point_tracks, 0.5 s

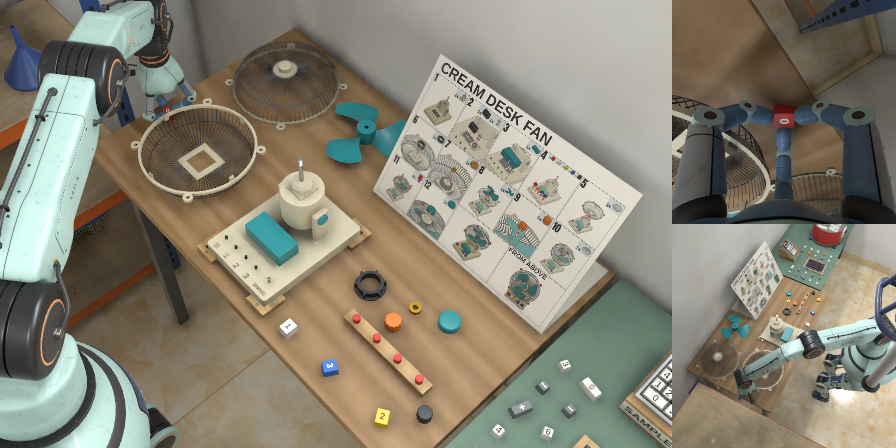R -352 -237 1585, 0 57 82, 42 -74 52, 22, tips 0 -21 133, 19 10 133, -13 7 133. Base. Camera 1168, 0 -58 -81
0: (156.7, 68.3, 1.487)
1: (162.2, 117.1, 1.574)
2: (172.9, 103.9, 1.596)
3: (0.000, -0.021, 0.133)
4: (0.019, 0.010, 0.133)
5: (-0.013, 0.007, 0.133)
base: (0.000, 0.000, 0.000)

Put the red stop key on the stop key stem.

0: (138.7, 57.1, 1.439)
1: (147.5, 105.7, 1.530)
2: (154.7, 97.2, 1.544)
3: (0.000, -0.016, 0.131)
4: (0.012, 0.007, 0.129)
5: (-0.009, 0.005, 0.129)
